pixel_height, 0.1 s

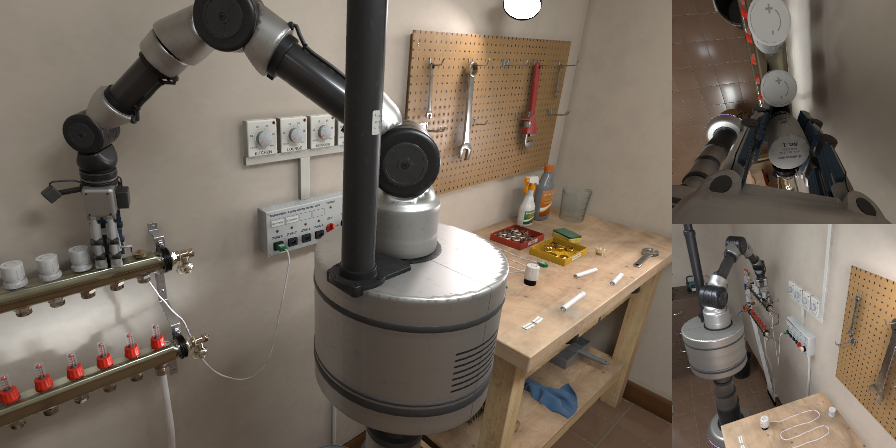R -462 383 818, -10 99 10, -31 -13 94, 42. Camera 689, 1 36 93, 100 -2 0

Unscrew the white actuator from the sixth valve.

R109251306507456496491
